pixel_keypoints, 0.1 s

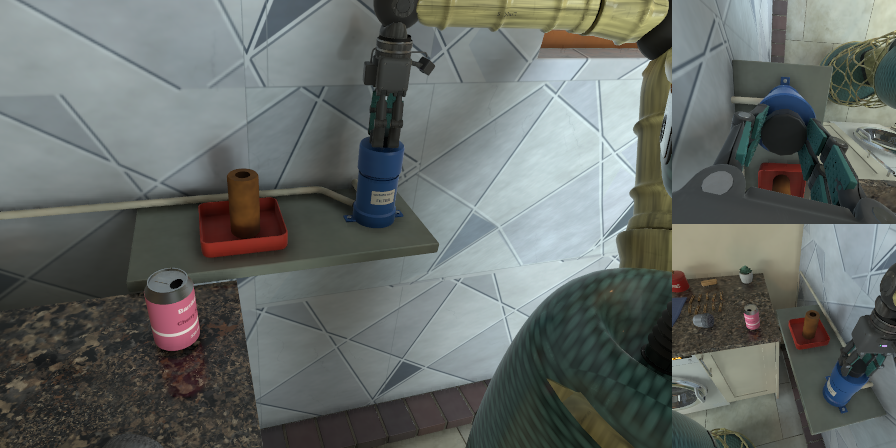R 93 -179 888, -6 84 53, 5 54 -84, 51. Base. Camera 1444, 6 -84 -54

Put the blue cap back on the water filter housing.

R553270499551356493541370507 B500500500
